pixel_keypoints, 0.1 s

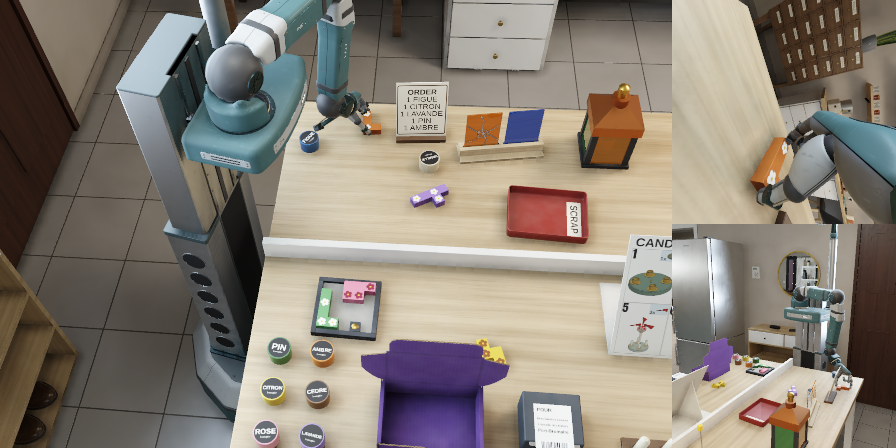R 89 -300 2127, 55 48 68, 0 -81 58, 49, tips 15 3 125, 15 90 125, 7 44 69. Base. Camera 2373, -6 -59 -81

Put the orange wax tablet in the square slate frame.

R516298497528354502532333497t500513500i501487500m500500497 B500500500
